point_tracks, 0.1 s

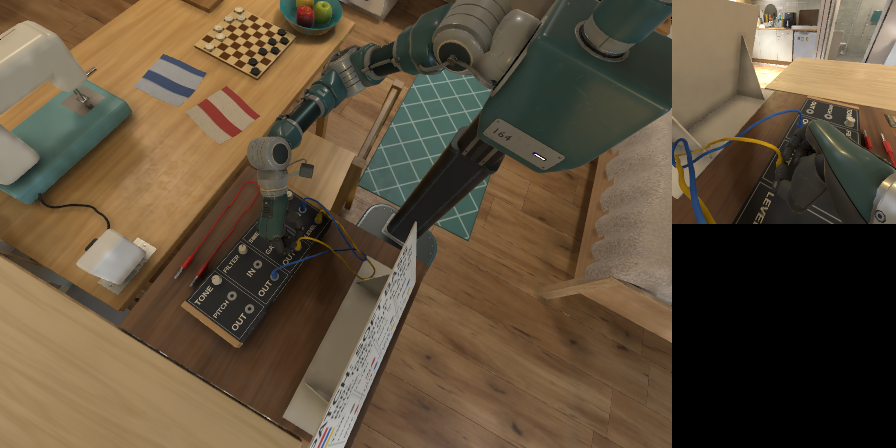R -93 49 752, 41 57 71, -43 81 -41, 0, tips 19 34 107, 19 55 105, 6 43 69, -10 40 62, -21 40 56. Base. Camera 796, 13 -37 -92
0: (267.8, 213.7, 0.667)
1: (297.9, 240.0, 0.756)
2: (293.9, 247.1, 0.748)
3: (0.019, 0.034, 0.107)
4: (0.019, 0.055, 0.105)
5: (0.006, 0.043, 0.069)
6: (-0.010, 0.040, 0.062)
7: (-0.021, 0.040, 0.056)
base: (0.000, 0.000, 0.000)

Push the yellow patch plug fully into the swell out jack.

0: (269.5, 215.4, 0.676)
1: (299.2, 240.9, 0.765)
2: (295.2, 248.0, 0.757)
3: (0.020, 0.053, 0.095)
4: (0.022, 0.041, 0.098)
5: (0.006, 0.043, 0.067)
6: (-0.010, 0.040, 0.059)
7: (-0.021, 0.040, 0.055)
